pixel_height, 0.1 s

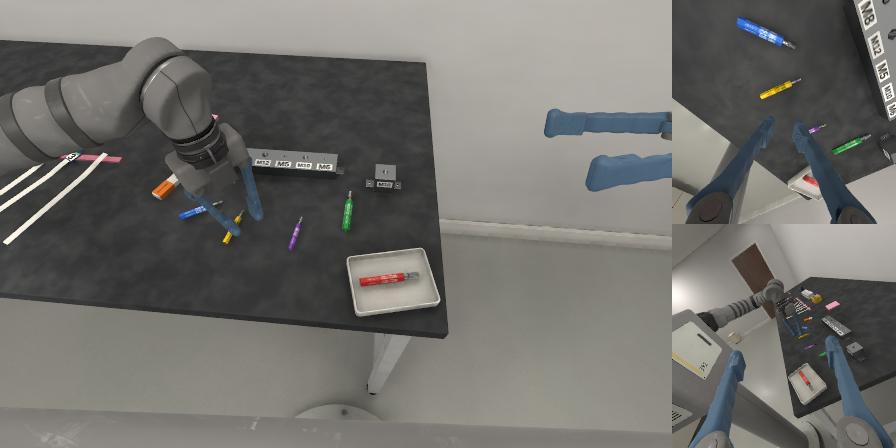R 260 270 288, -97 19 12, 18 35 92, 124. L -157 494 349, 14 99 -4, 77 -9 63, 28. Camera 565, 0 83 56, 100 0 0

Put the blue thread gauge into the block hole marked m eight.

R575144295 L225212069497462500500
